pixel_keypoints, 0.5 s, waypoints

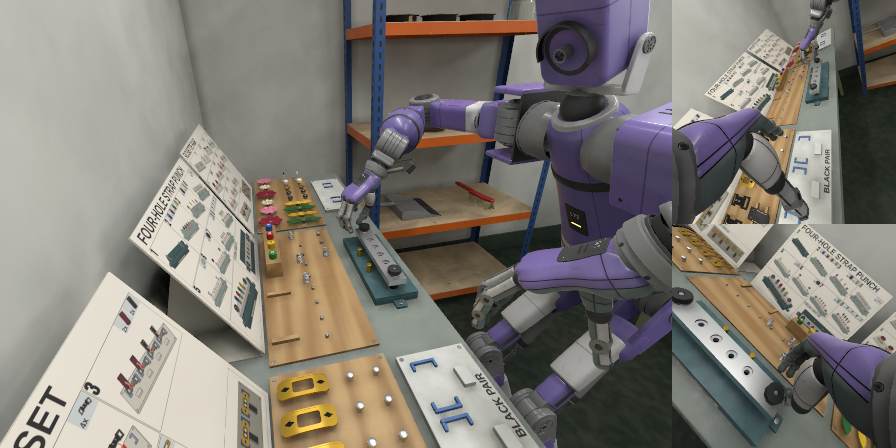R 60 2 912, 1 89 45, -88 22 -42, 21, tips 2 40 118, 24 75 125, 6 76 125, -10 40 65. L 233 123 391, 3 89 45, 75 28 -60, 96, tips 15 12 123, 21 -106 124, 4 -106 125, -13 -107 122. Base. Camera 478, -3 -89 -45

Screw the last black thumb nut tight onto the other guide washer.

R527437504537496509517505498t513477507m500499500r500500500 L733522500765698499652626499 B499500500
